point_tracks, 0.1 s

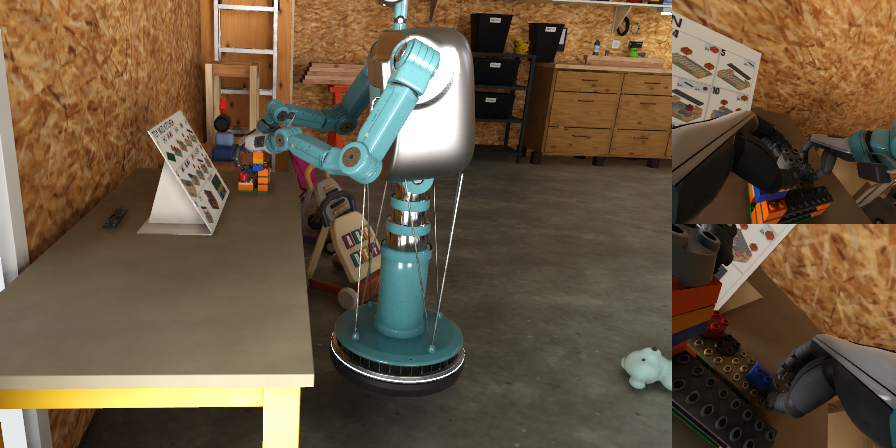R -313 -202 2029, -5 95 32, -99 -2 -11, 24, tips 15 27 124, 21 66 125, 4 67 125. L -252 -248 1881, -5 11 99, 100 4 5, 26, tips 16 -27 124, 22 -68 125, 5 -69 125. Base. Camera 1223, 5 -95 -31
0: (246.3, 131.8, 1.991)
1: (252.6, 165.9, 2.031)
2: (240.0, 165.6, 2.027)
3: (0.015, 0.027, 0.124)
4: (0.021, 0.066, 0.125)
5: (0.004, 0.067, 0.125)
10: (254.8, 137.6, 1.762)
11: (264.9, 147.5, 1.882)
12: (250.7, 146.9, 1.879)
13: (0.016, -0.027, 0.124)
14: (0.022, -0.068, 0.125)
15: (0.005, -0.069, 0.125)
base: (0.000, 0.000, 0.000)

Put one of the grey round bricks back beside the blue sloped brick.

0: (246.1, 134.3, 1.996)
1: (250.2, 168.2, 2.035)
2: (242.0, 168.0, 2.032)
3: (0.017, 0.053, 0.115)
4: (0.020, 0.050, 0.120)
5: (0.005, 0.059, 0.122)
10: (254.7, 138.4, 1.762)
11: (262.7, 148.3, 1.882)
12: (253.1, 147.9, 1.881)
13: (0.015, -0.047, 0.118)
14: (0.020, -0.053, 0.121)
15: (0.005, -0.062, 0.122)
